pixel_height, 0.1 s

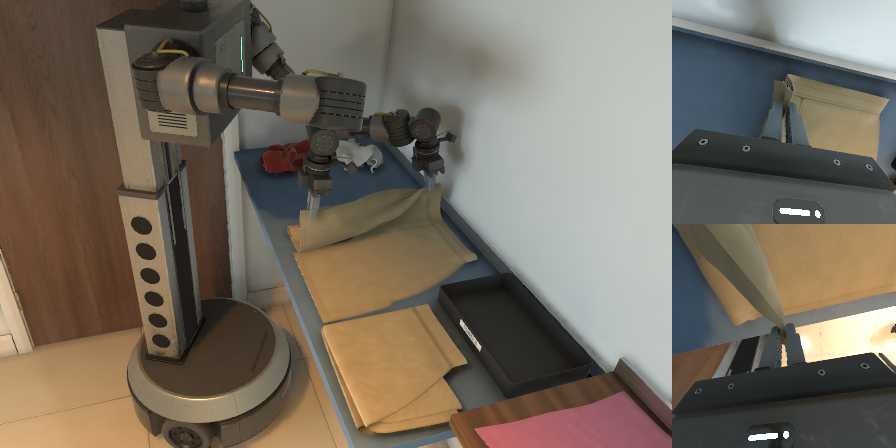R -20 777 1212, -9 100 -3, 31 0 -95, 8. L 320 814 1428, 21 98 7, 31 0 -95, 7. Base. Camera 924, 3 56 83, 100 -5 0

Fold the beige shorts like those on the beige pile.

R313209147500497500497 L428184109500497500499 B500500486
